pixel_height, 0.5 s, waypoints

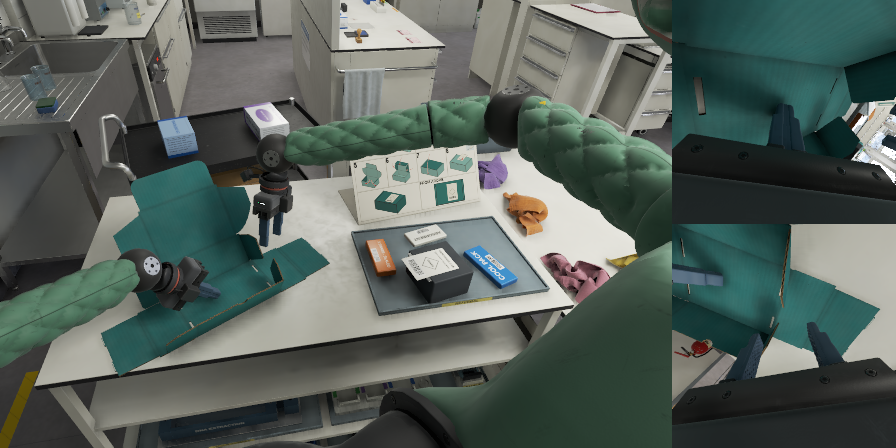R -149 663 783, -11 97 -22, 33 24 91, 59. L -280 759 679, 51 76 40, 60 -65 46, 0. Base. Camera 774, 1 62 78, 100 -2 0

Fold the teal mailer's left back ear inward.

R263232125517440496526 L215295007499500500501 B500500501
